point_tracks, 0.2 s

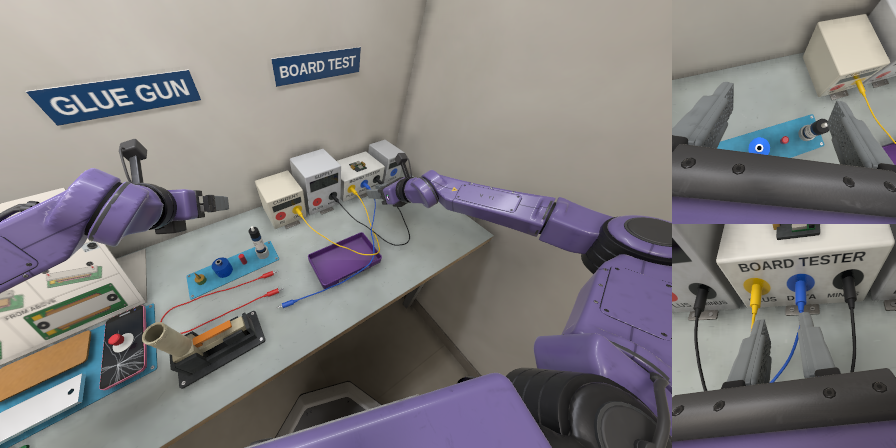R 129 -107 737, -50 -10 86, 79 -46 41, 30. L -292 -41 477, -6 -11 99, 100 -7 6, 94. Base. Head -13 48. Camera 1334, 0 -67 -74
0: (401.7, 189.3, 0.634)
1: (368.6, 193.6, 0.727)
2: (379.5, 187.4, 0.747)
10: (156.9, 205.4, 0.358)
11: (225.2, 202.2, 0.480)
12: (170.0, 205.5, 0.474)
base: (0.000, 0.000, 0.000)
head: (-0.228, 0.839)

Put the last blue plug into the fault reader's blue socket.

0: (399.9, 195.9, 0.600)
1: (362.4, 204.1, 0.681)
2: (371.5, 195.7, 0.707)
10: (156.7, 205.1, 0.357)
11: (225.1, 202.0, 0.480)
12: (169.8, 205.3, 0.473)
